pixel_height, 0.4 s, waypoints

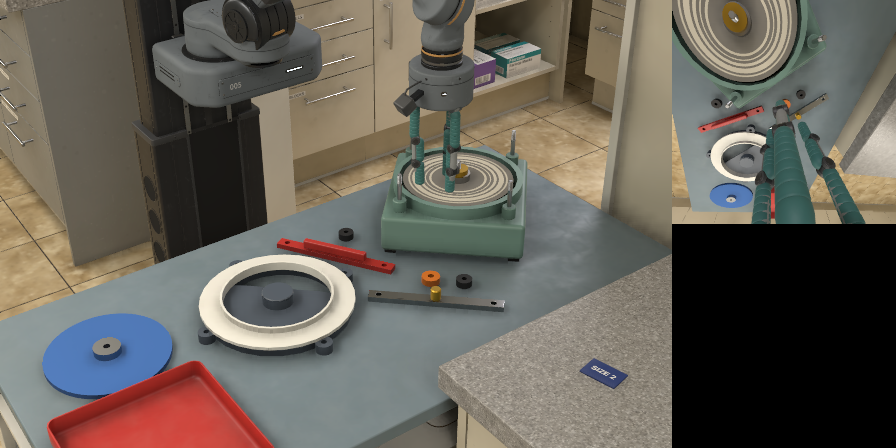R 143 804 1432, 0 100 0, 100 0 -1, 46. Base. Camera 993, -2 53 85, 100 3 0

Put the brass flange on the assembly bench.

R457138180500500501500
